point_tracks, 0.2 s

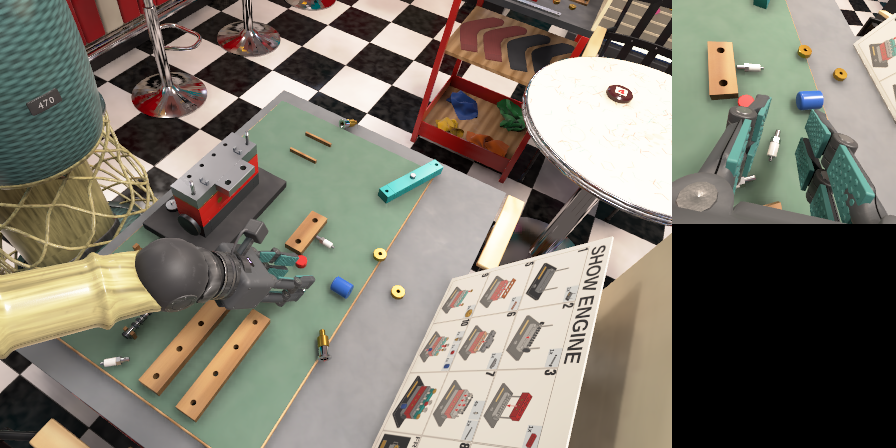R -74 86 726, 53 11 84, 57 68 -45, 37. Base. Camera 724, 10 -59 -80
0: (236.2, 274.9, 0.625)
1: (280.1, 263.2, 0.738)
2: (298.7, 289.1, 0.713)
base: (0.000, 0.000, 0.000)

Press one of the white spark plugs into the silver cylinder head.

0: (235.7, 280.2, 0.636)
1: (282.4, 265.7, 0.747)
2: (300.0, 292.0, 0.721)
